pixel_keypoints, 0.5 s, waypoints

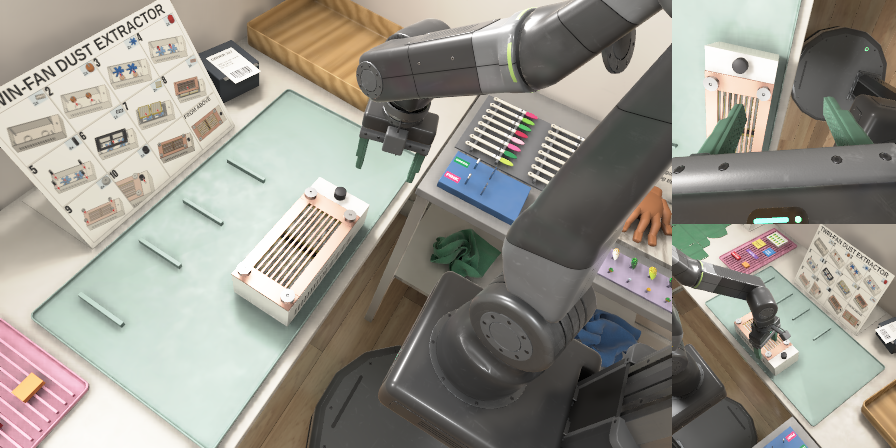R 86 -98 790, -12 57 81, 96 28 -5, 80. Base. Camera 790, 12 -57 -82

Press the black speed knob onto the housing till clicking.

R575338490530406491586430491 B500500500
